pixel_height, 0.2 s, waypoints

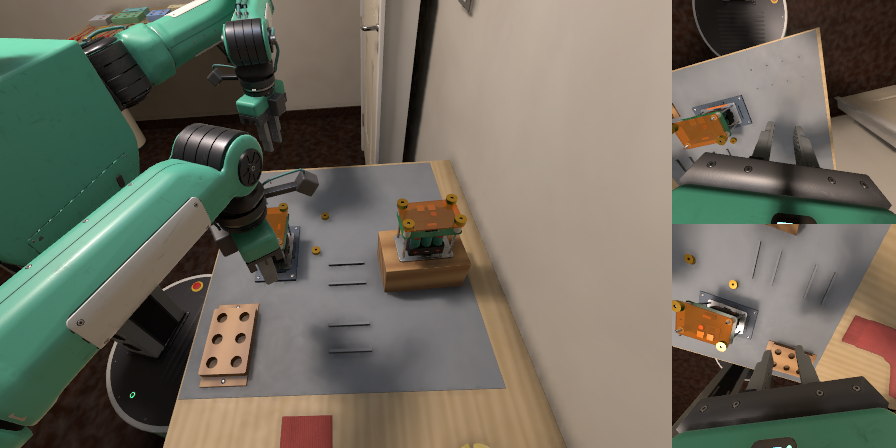R -139 414 280, 1 100 1, 50 0 -86, 33. L -173 413 623, 0 100 -1, 40 1 92, 28. Base. Camera 592, -5 75 66, 100 7 0

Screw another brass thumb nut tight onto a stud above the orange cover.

R274252172500459499500 L272142170500492500500 B500500500
